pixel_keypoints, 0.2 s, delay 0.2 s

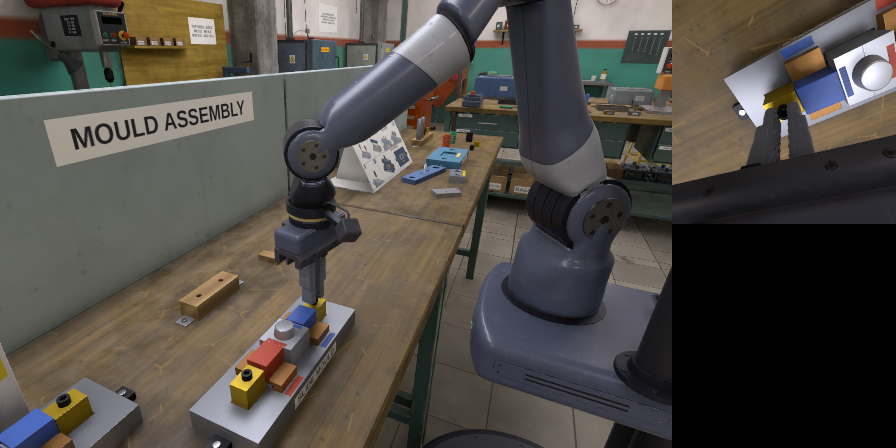R -36 106 610, -1 92 40, -58 33 -75, 11. Base. Camera 423, 1 -91 -41

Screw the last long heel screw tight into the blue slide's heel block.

R476498501485603482469603520 B500500500
